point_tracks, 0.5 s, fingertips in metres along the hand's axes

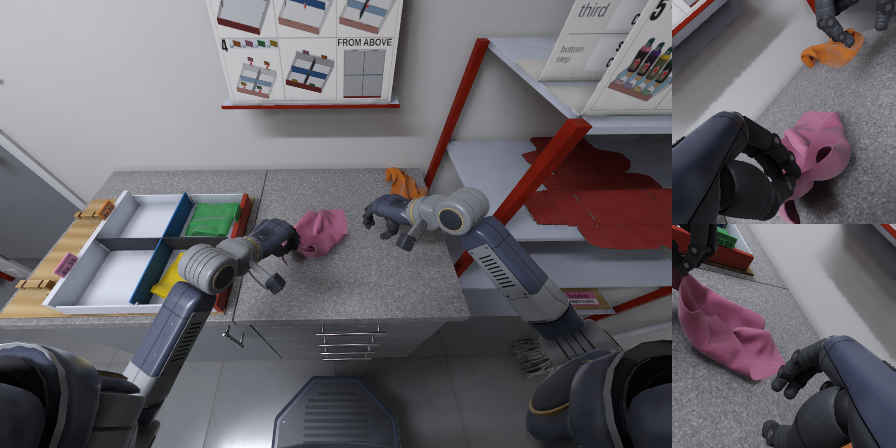R 105 14 632, -12 51 85, -67 -68 31, 28, tips 15 25 125, 24 68 125, 6 69 126, -10 40 66, -21 39 60. L -115 60 622, 14 37 92, -45 85 -27, 0, tips 16 -48 121, 24 -54 124, 6 -51 122, -10 -43 56, -22 -42 51. Base. Head 0 52. Camera 634, 0 -61 -79
0: (390.6, 201.0, 0.530)
1: (382.8, 234.8, 0.625)
2: (369.3, 222.0, 0.640)
3 thumb: (0.015, 0.025, 0.125)
4 index: (0.024, 0.068, 0.125)
5 middle: (0.006, 0.069, 0.126)
6 ring: (-0.010, 0.040, 0.066)
7 little: (-0.021, 0.039, 0.060)
10: (271.4, 230.2, 0.512)
11: (287.5, 250.1, 0.620)
12: (291.5, 243.1, 0.625)
13 thumb: (0.016, -0.048, 0.121)
14 index: (0.024, -0.054, 0.124)
15 middle: (0.006, -0.051, 0.122)
16 ring: (-0.010, -0.043, 0.056)
17 little: (-0.022, -0.042, 0.051)
base: (0.000, 0.000, 0.000)
head: (0.000, 0.908)

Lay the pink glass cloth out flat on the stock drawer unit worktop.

0: (373.4, 187.4, 0.567)
1: (369.3, 222.7, 0.659)
2: (359.1, 209.6, 0.679)
5 middle: (0.007, 0.069, 0.125)
6 ring: (-0.009, 0.040, 0.066)
10: (271.3, 230.1, 0.513)
11: (287.5, 250.0, 0.620)
12: (291.4, 243.1, 0.625)
13 thumb: (0.017, -0.057, 0.117)
14 index: (0.022, -0.046, 0.121)
15 middle: (0.006, -0.049, 0.121)
16 ring: (-0.010, -0.043, 0.055)
17 little: (-0.021, -0.041, 0.051)
